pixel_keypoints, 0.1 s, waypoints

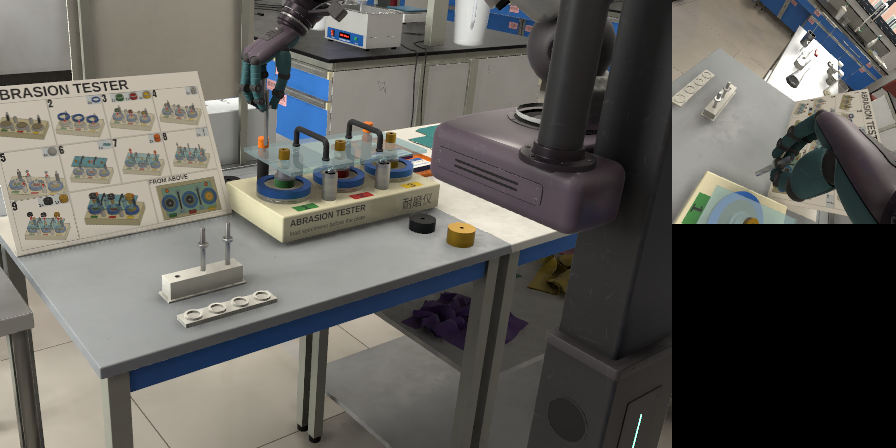R -125 -218 1342, -6 92 38, -84 16 -52, 10, tips 15 33 124, 24 58 126, 6 57 125, -10 43 56, -22 41 51. Base. Camera 584, 6 -92 -39

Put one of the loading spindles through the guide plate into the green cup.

R445205534448304530439305535t501514496i499494498m500494497r500500500l501500501 B500500500
